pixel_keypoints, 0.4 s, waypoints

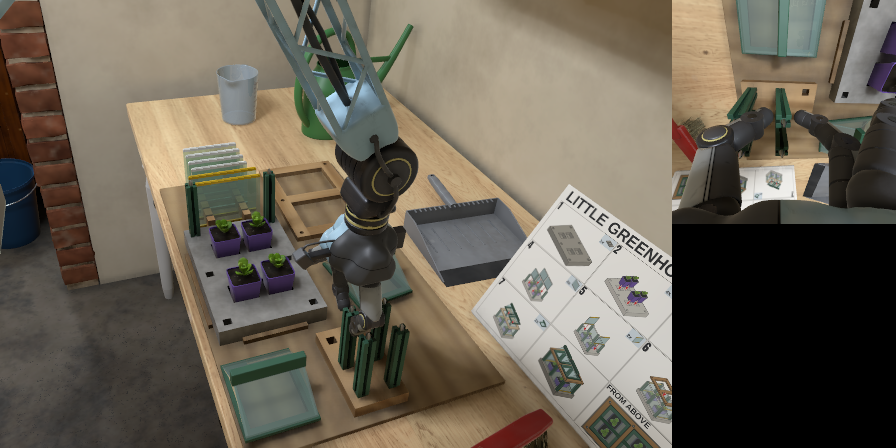R 23 134 913, -10 78 62, -38 -61 70, 28, tips 0 -27 176, 30 122 159, 0 24 178, -30 124 157. Base. Camera 787, 6 -82 -57

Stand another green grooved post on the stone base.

R523542500519641504509615496t500505500i500503498m500495500r500500500 B500500500
